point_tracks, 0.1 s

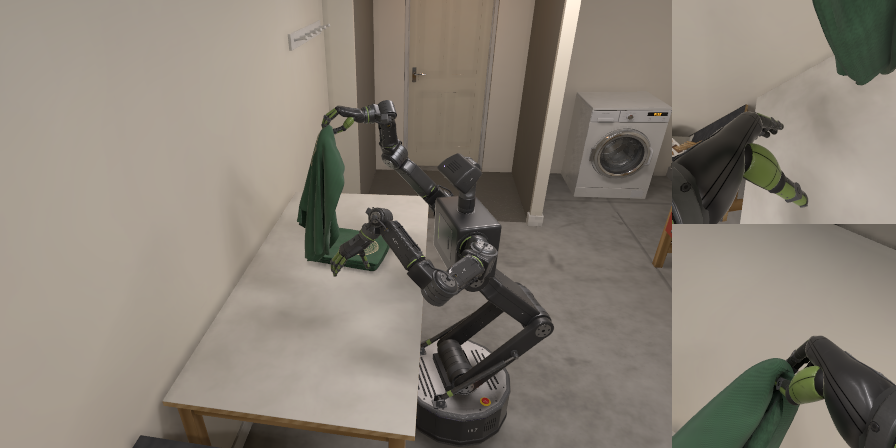R -27 -327 1612, -71 68 18, -69 -61 -38, 4, tips 17 42 122, 15 63 126, 3 59 125, -13 53 122, -27 55 109. L 53 153 1598, 6 87 49, 99 -11 7, 96, tips 15 12 123, 21 -106 124, 4 -106 125, -13 -107 122, -28 -104 102. Base. Camera 1201, -6 -87 -49
0: (351.7, 106.0, 1.591)
1: (329.8, 133.0, 1.617)
2: (325.2, 128.4, 1.607)
3: (0.017, 0.042, 0.122)
4: (0.015, 0.063, 0.126)
5: (0.003, 0.059, 0.125)
6: (-0.013, 0.053, 0.122)
7: (-0.027, 0.055, 0.109)
10: (348.6, 237.5, 1.540)
11: (366.5, 264.8, 1.602)
12: (333.8, 268.6, 1.594)
13: (0.015, 0.012, 0.123)
14: (0.021, -0.106, 0.124)
15: (0.004, -0.106, 0.125)
16: (-0.013, -0.107, 0.122)
17: (-0.028, -0.104, 0.102)
base: (0.000, 0.000, 0.000)

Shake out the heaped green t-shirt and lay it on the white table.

0: (350.2, 106.6, 1.594)
1: (327.9, 133.0, 1.619)
2: (324.0, 129.0, 1.611)
3: (0.020, 0.071, 0.107)
4: (0.020, 0.038, 0.117)
5: (0.004, 0.050, 0.120)
10: (347.6, 237.7, 1.542)
11: (365.5, 265.0, 1.604)
12: (332.9, 268.8, 1.596)
